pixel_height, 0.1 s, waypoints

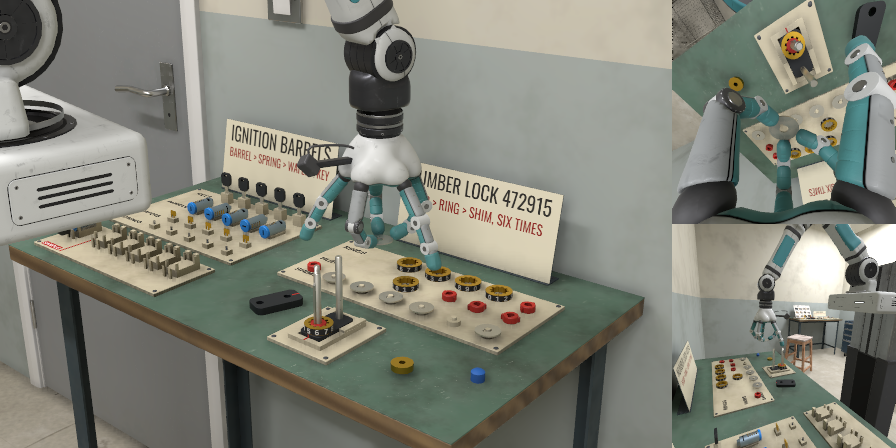R 52 459 1151, 0 100 0, 54 0 84, 30, tips 0 -23 132, 97 -31 141, 14 18 132, -14 18 132, -96 -31 142. Base. Camera 593, -1 35 94, 100 1 0

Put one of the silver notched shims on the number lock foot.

R345241136500503500485t500503498i497500501m498497498r502498499l500500500 B501500500
